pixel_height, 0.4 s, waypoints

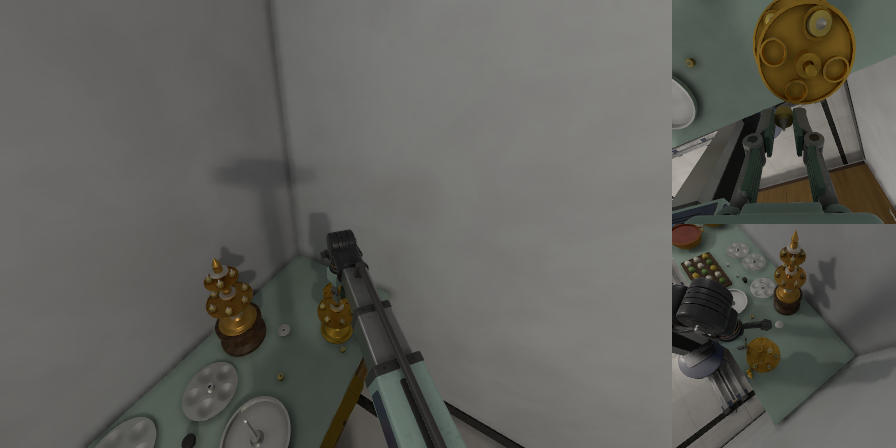R 13 625 499, 0 100 0, 80 0 59, 19. Base. Camera 909, 0 56 83, 100 0 0

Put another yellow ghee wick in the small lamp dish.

R340291277500500499497
